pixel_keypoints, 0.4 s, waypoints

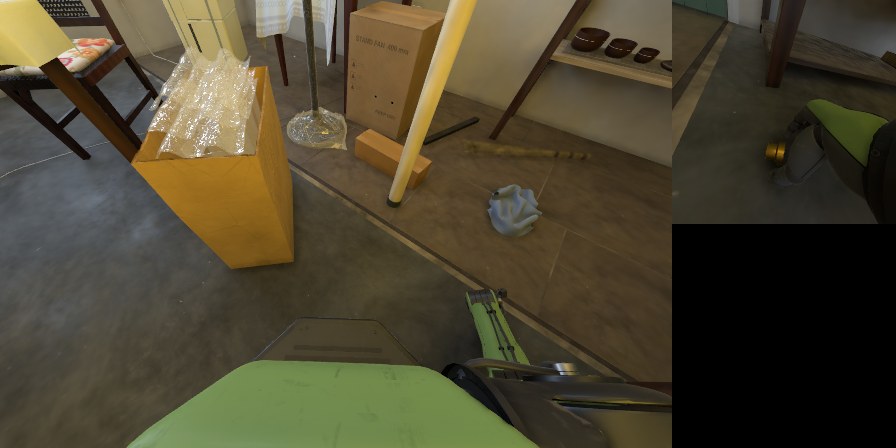R 519 387 765, 23 44 87, 37 78 -50, 38, tips 15 10 125, 15 83 126, 6 43 75, -10 40 66. Base. Camera 874, 0 -56 -83

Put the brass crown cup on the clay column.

R663667504642652507656683500t499499500i500501500m500500500r500500500 B500500500
